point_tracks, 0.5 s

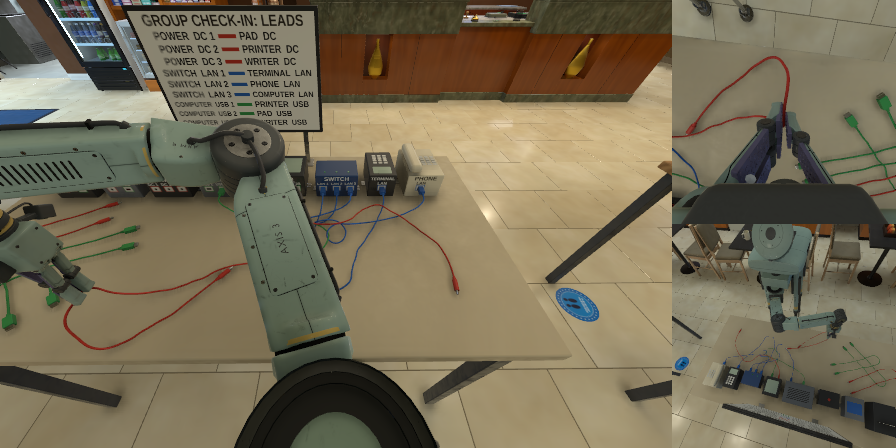R -466 118 428, 1 69 72, -99 9 -7, 3. Base. Head 0 46. Camera 1295, 0 -70 -72
0: (6.3, 247.4, 0.342)
1: (80.3, 288.5, 0.429)
2: (66.4, 289.9, 0.427)
base: (0.000, 0.000, 0.000)
head: (-0.001, 0.801)

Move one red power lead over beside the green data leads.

0: (2.2, 277.2, 0.386)
1: (68.6, 308.9, 0.473)
2: (57.6, 310.0, 0.472)
head: (0.001, 0.801)
